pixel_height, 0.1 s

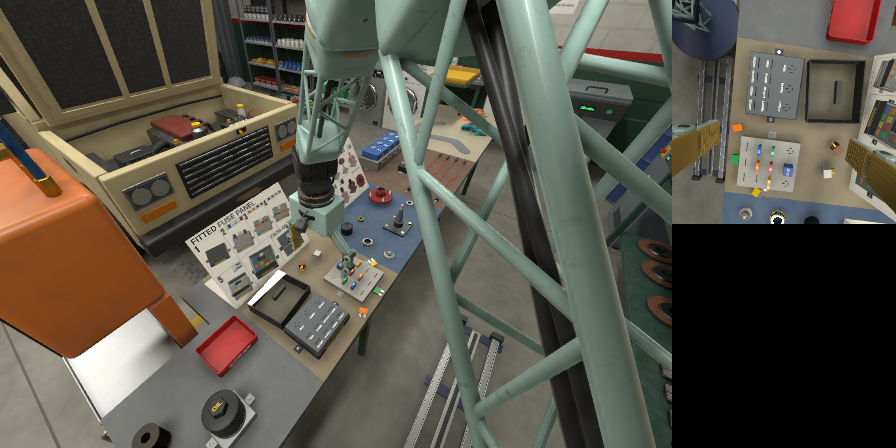R -49 627 531, 0 100 0, -80 0 59, 176. Camera 871, 0 67 75, 100 0 0

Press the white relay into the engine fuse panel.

R319260245500499500460
